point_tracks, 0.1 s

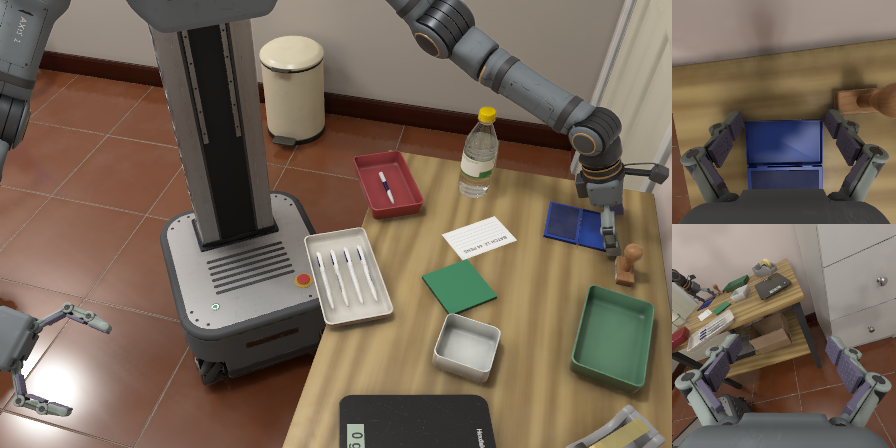R -338 201 823, 93 36 2, -33 88 -33, 106. L 526 17 1123, 40 75 52, -36 66 -66, 103. Camera 1435, -1 -71 -70
0: (6.8, 338.3, 0.820)
1: (110.2, 326.3, 0.843)
2: (67.3, 414.6, 0.802)
10: (604.4, 181.6, 1.060)
11: (613.1, 254.6, 1.082)
12: (616.8, 210.8, 1.163)

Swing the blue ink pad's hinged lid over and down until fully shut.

0: (6.8, 338.3, 0.820)
1: (110.2, 326.3, 0.843)
2: (67.2, 414.6, 0.802)
10: (604.5, 181.7, 1.060)
11: (613.4, 253.8, 1.083)
12: (616.8, 211.5, 1.162)
